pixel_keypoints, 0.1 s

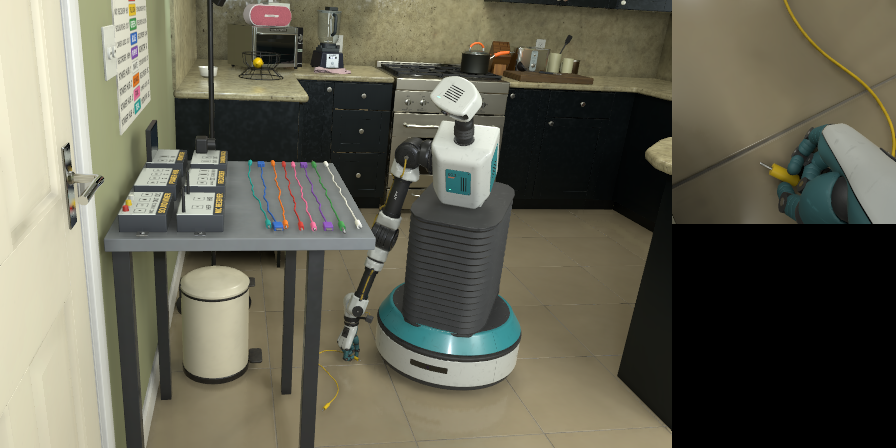R 86 527 2445, 41 75 52, -67 63 -39, 0, tips 13 52 118, 18 69 103, 6 44 75, -10 40 66, -21 39 60. Base. Camera 1338, 6 -94 -34

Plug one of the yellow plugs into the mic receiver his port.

R510665502527686505519700500t502460505i498504504m500500497r500500497l500500498 B500500500
